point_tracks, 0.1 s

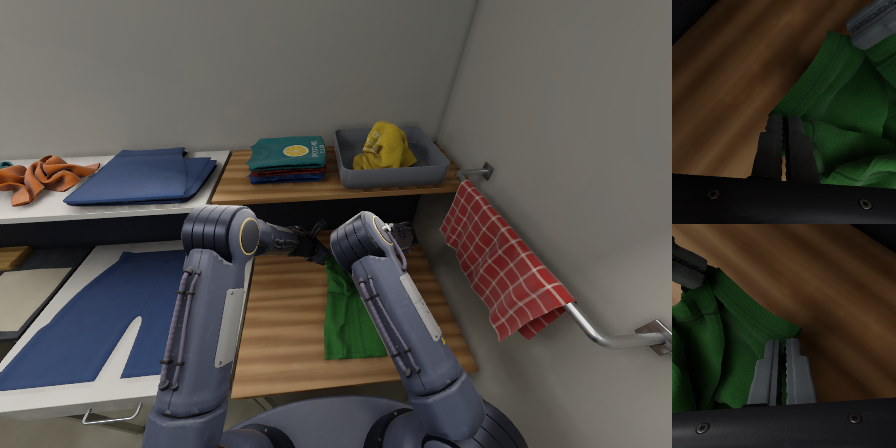R 89 98 890, -50 28 82, 63 -54 56, 4. L -25 105 884, 47 24 85, 62 60 -51, 3. Base. Head -5 43. Camera 1552, 0 -72 -69
0: (380.5, 242.7, 0.791)
1: (357.4, 251.6, 0.883)
2: (361.1, 247.7, 0.896)
10: (310.0, 246.5, 0.782)
11: (330.1, 253.7, 0.878)
12: (326.3, 249.5, 0.890)
base: (0.000, 0.000, 0.000)
head: (-0.082, 0.758)

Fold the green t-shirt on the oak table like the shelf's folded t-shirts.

0: (377.9, 240.8, 0.825)
1: (356.1, 249.3, 0.917)
2: (359.5, 245.9, 0.930)
10: (311.0, 244.5, 0.815)
11: (329.7, 251.2, 0.913)
12: (325.9, 247.8, 0.924)
head: (-0.080, 0.759)
